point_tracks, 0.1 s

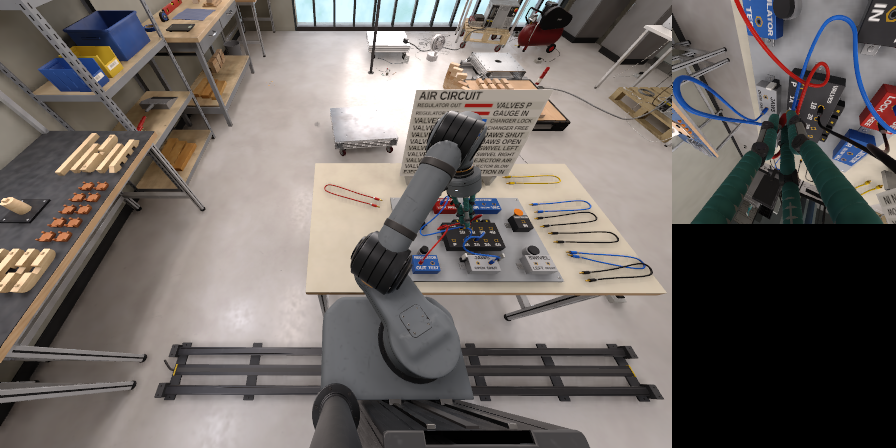R 469 -10 806, 38 75 54, -65 -19 73, 15. Base. Head 0 57. Camera 835, 0 -54 -84
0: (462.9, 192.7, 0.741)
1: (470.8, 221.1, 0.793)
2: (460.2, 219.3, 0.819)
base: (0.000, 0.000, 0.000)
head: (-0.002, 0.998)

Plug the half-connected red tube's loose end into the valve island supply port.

0: (458.0, 199.7, 0.771)
1: (463.5, 226.1, 0.829)
2: (457.8, 225.0, 0.843)
